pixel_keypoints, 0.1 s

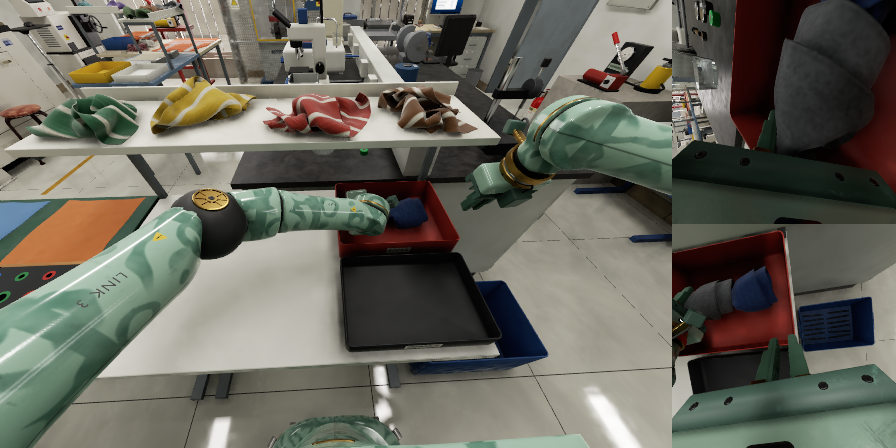R 291 -43 480, -6 35 93, 99 -10 10, 13. L 43 -41 670, -12 -11 99, 10 99 12, 17. Base. Head -3 48. Camera 505, 0 -67 -74

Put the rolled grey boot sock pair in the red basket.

R679422500 L521479497514491498512464497 B500500500 E499500
